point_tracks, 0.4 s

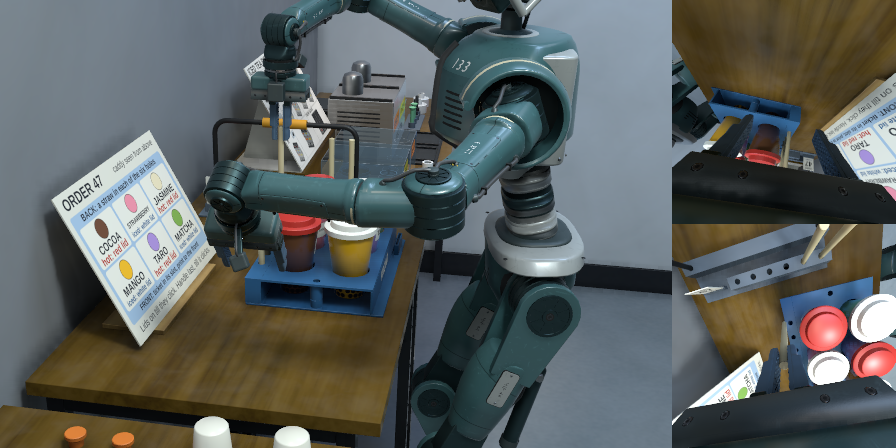R -112 -184 1844, -2 92 39, 98 9 -16, 11. L -134 60 1497, 10 55 83, -98 -8 17, 83. Base. Camera 769, 1 -93 -38
0: (279.5, 74.2, 1.798)
1: (272.4, 131.9, 1.847)
2: (287.4, 133.0, 1.842)
10: (239.6, 219.2, 1.397)
11: (223.5, 257.0, 1.505)
12: (283.8, 262.2, 1.488)
base: (0.000, 0.000, 0.000)

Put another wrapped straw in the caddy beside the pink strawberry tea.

0: (272.8, 83.3, 1.726)
1: (265.7, 143.2, 1.775)
2: (280.5, 144.4, 1.770)
10: (239.5, 219.3, 1.397)
11: (223.5, 257.0, 1.505)
12: (283.7, 262.3, 1.488)
